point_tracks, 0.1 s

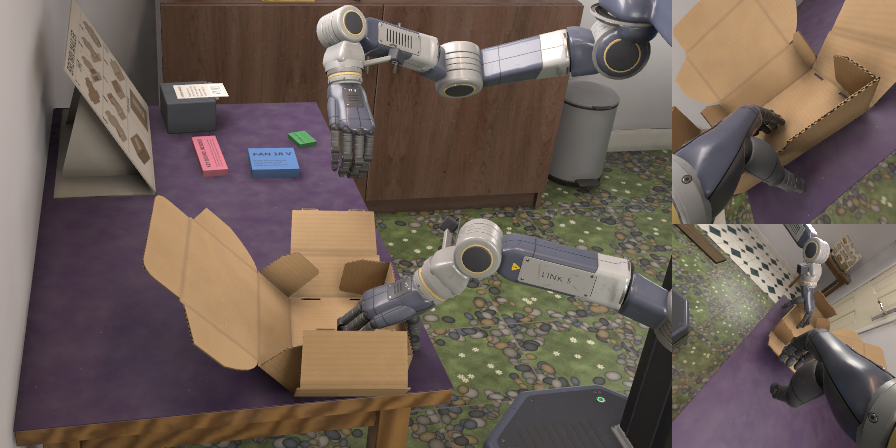R 29 -105 1581, -14 86 49, 29 51 -81, 36, tips 15 21 124, 21 72 126, 4 72 125, -12 73 122, -27 75 110. L 70 180 1389, -9 80 60, 100 8 3, 92, tips 15 6 124, 21 -100 126, 4 -101 124, -13 -100 121, -28 -99 105. Base. Camera 876, 7 -86 -51
0: (361.6, 99.8, 1.521)
1: (346.4, 155.8, 1.603)
2: (356.2, 170.4, 1.558)
3: (0.015, 0.021, 0.124)
4: (0.021, 0.072, 0.126)
5: (0.004, 0.072, 0.125)
6: (-0.012, 0.073, 0.122)
7: (-0.027, 0.075, 0.110)
10: (389.5, 280.8, 1.317)
11: (416.0, 342.7, 1.391)
12: (344.1, 336.9, 1.387)
13: (0.015, 0.006, 0.124)
14: (0.021, -0.100, 0.126)
15: (0.004, -0.101, 0.124)
16: (-0.013, -0.100, 0.121)
17: (-0.028, -0.099, 0.105)
base: (0.000, 0.000, 0.000)

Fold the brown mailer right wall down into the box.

0: (360.6, 100.6, 1.521)
1: (345.5, 156.6, 1.603)
2: (355.3, 171.3, 1.557)
10: (387.6, 279.3, 1.336)
11: (414.9, 339.4, 1.410)
12: (344.2, 335.5, 1.406)
13: (0.014, 0.006, 0.124)
15: (0.004, -0.100, 0.125)
16: (-0.013, -0.101, 0.121)
17: (-0.027, -0.100, 0.104)
